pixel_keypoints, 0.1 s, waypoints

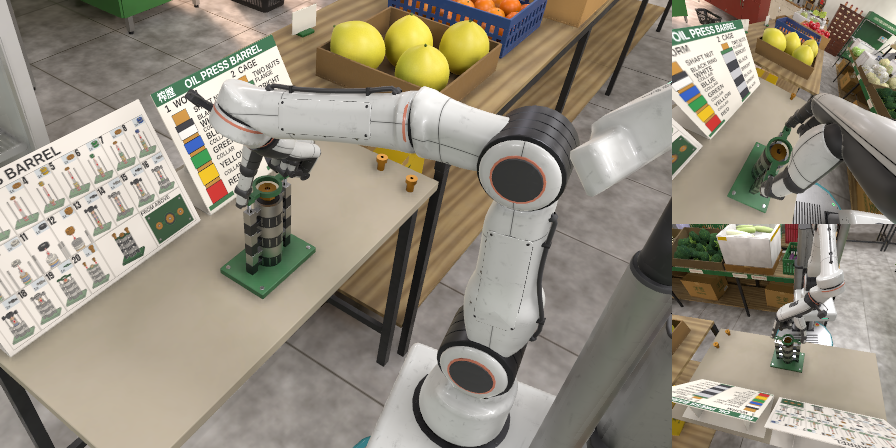R -132 -83 1173, -22 63 74, 59 -52 62, 84, tips 22 -4 177, 21 138 179, 9 64 89, -15 60 79, -31 59 72. Base. Camera 959, 6 -74 -67

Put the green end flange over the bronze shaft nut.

R441371505416456509446423501t500524501i500483503m500500500r500500499l501500501 B500500500
